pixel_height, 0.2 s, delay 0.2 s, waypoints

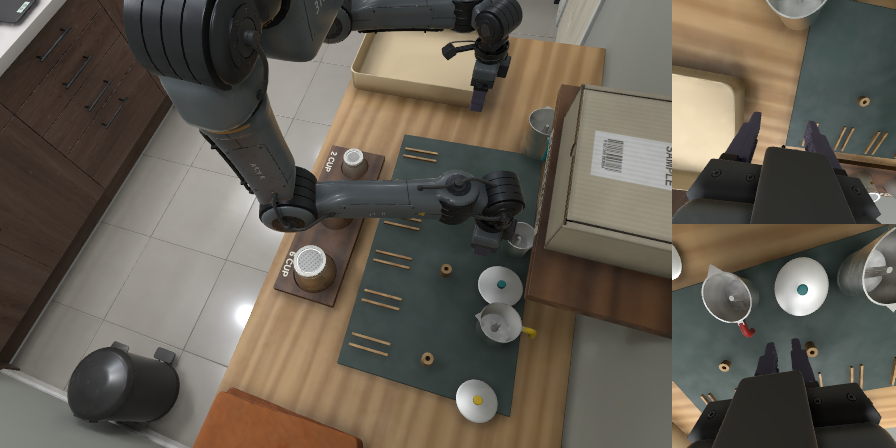R 208 856 356, 4 100 -1, -36 0 -93, 22. L 248 802 727, 0 100 0, -33 0 -94, 63. Base. Camera 970, -12 89 44, 99 13 0

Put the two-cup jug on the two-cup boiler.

R519230105501537494500 L478094167499501500500 B500500500
